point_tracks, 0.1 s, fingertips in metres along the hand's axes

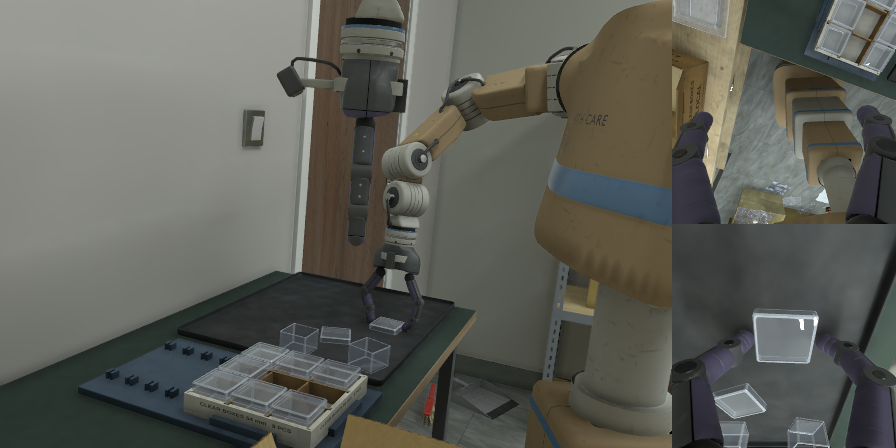R 101 185 1222, -14 99 6, 89 15 -44, 56, tips 0 -36 146, 0 37 147. L 21 -9 623, -8 98 18, 4 -18 98, 126, tips 0 75 146, 0 -74 147. Base. Camera 422, 8 -98 -19
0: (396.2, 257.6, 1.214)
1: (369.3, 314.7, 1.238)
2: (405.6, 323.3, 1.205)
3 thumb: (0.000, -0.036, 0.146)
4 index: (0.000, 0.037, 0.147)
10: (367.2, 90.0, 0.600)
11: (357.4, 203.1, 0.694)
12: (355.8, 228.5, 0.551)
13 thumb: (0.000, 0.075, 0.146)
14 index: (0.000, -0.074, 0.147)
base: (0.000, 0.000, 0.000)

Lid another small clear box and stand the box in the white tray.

0: (396.1, 258.7, 1.215)
1: (373.0, 316.5, 1.235)
2: (401.0, 323.3, 1.209)
3 thumb: (0.000, -0.030, 0.146)
4 index: (0.000, 0.033, 0.147)
10: (366.9, 90.2, 0.601)
11: (357.3, 203.2, 0.695)
12: (355.6, 228.6, 0.551)
